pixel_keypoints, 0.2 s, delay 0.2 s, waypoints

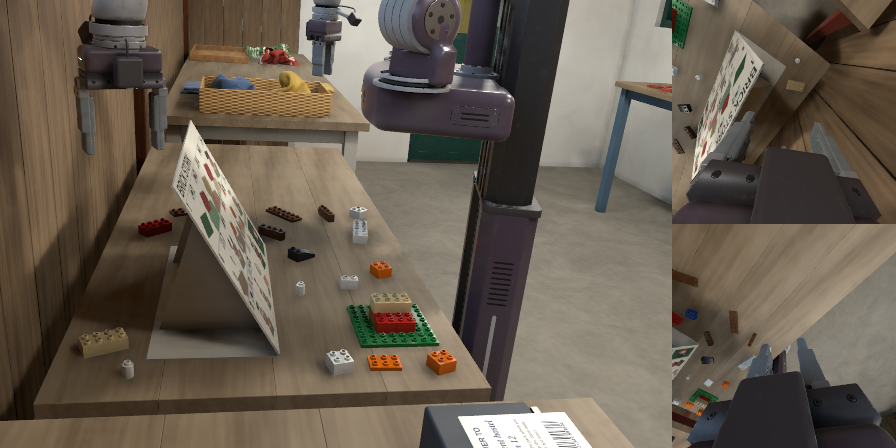R -34 -388 1605, -7 93 35, 44 -29 85, 37. L -284 -110 850, -7 94 35, -85 13 -52, 80. Base. Camera 525, 7 -93 -35

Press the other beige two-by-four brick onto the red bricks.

R489196500 L271287505 B501500500
